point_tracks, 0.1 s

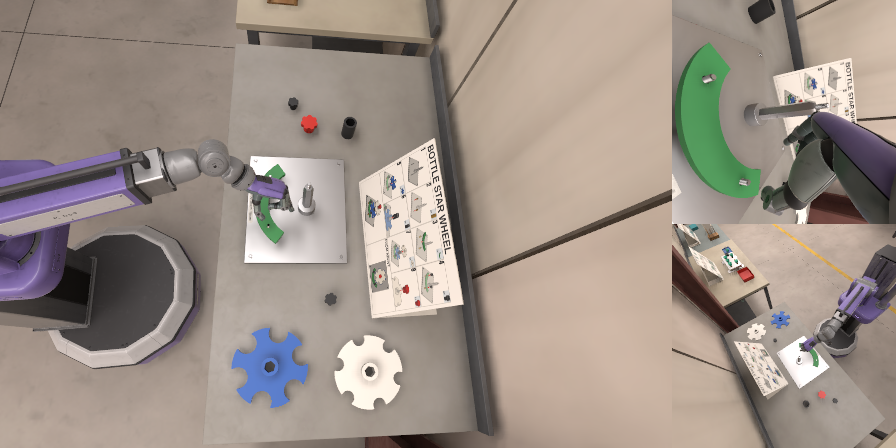R -158 -33 991, 8 77 64, 94 -27 20, 40, tips 15 7 122, 15 87 123, 6 36 87, -9 32 79, -18 32 70. Base. Camera 1054, 12 -32 -94
0: (267.3, 172.6, 0.915)
1: (265.2, 213.7, 0.985)
2: (286.9, 207.9, 0.997)
3: (0.015, 0.007, 0.122)
4: (0.015, 0.087, 0.123)
5: (0.006, 0.036, 0.087)
6: (-0.009, 0.032, 0.079)
7: (-0.018, 0.032, 0.070)
base: (0.000, 0.000, 0.000)

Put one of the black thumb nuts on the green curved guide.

0: (272.4, 188.2, 0.892)
1: (273.9, 228.8, 0.966)
2: (294.7, 219.5, 0.980)
4: (0.015, 0.087, 0.122)
5: (0.006, 0.037, 0.086)
6: (-0.009, 0.031, 0.078)
